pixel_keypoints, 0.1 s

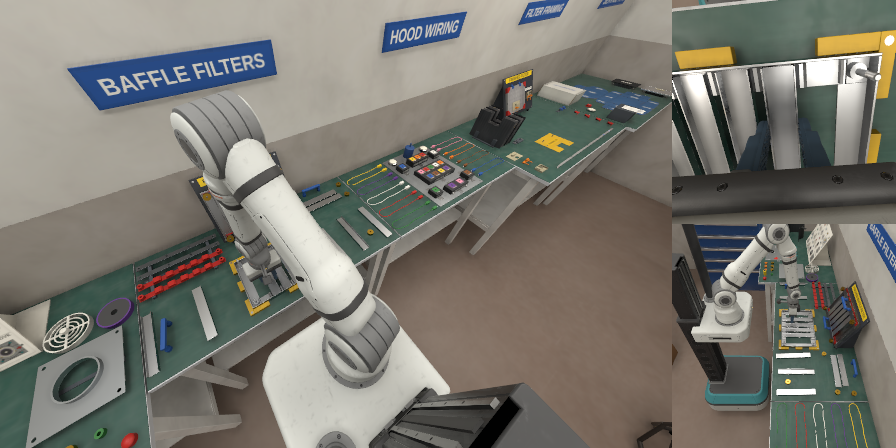R -239 196 807, 0 64 77, -83 43 -35, 29. Base. Camera 769, 0 -64 -77

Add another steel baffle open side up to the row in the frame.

R425556507438576504429585509
